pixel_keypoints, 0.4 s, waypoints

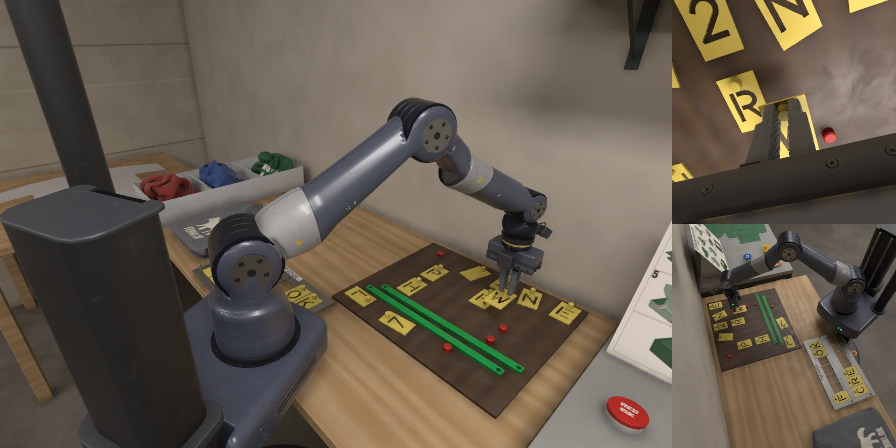R 419 156 914, 4 89 45, 64 32 -70, 11. Base. Camera 625, -1 -89 -45

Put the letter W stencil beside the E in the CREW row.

R611520517603580513611586519 B500500500
